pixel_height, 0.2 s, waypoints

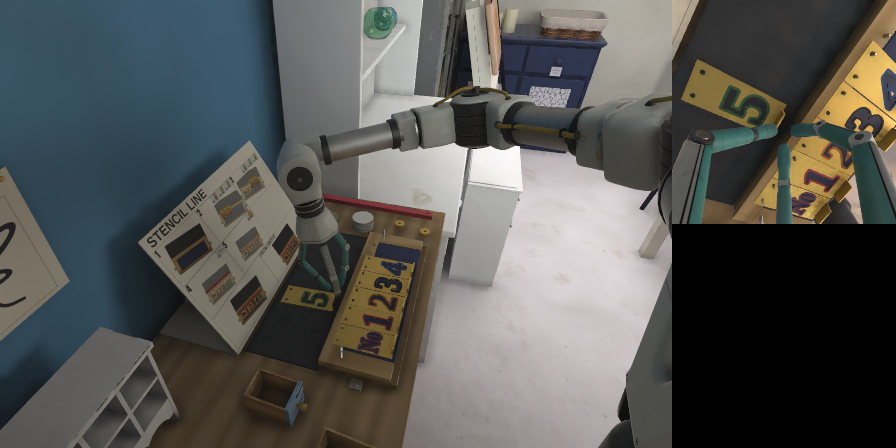R -13 663 650, 21 98 -6, 94 -22 -25, 18, tips 0 -16 199, 13 8 199, -13 8 199. Base. Camera 716, -1 60 80, 100 2 0

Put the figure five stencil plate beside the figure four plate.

R333286051500500500501t500500500i500500500m500500500 B500500500
